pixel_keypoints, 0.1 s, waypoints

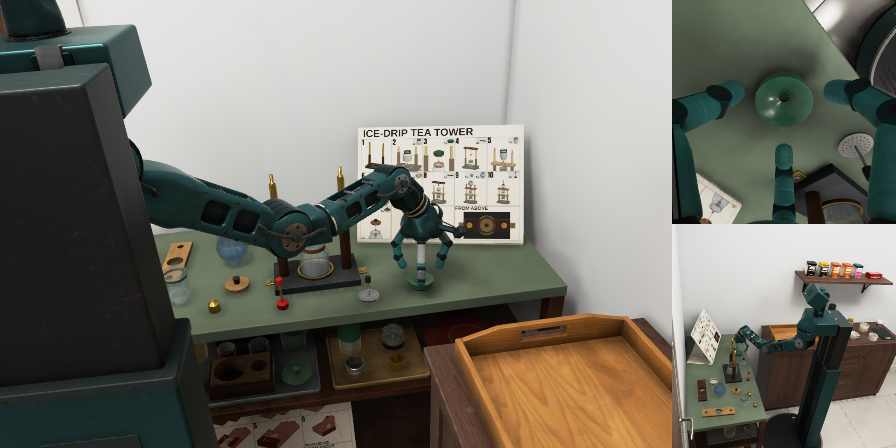R 192 100 1256, 7 88 47, -92 24 -31, 76, tips 0 -46 152, 40 23 152, -40 23 153. Base. Camera 743, -7 -88 -47

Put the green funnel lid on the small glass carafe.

R583511512599572510567587513t500503500i497499500m503498500 B500500500
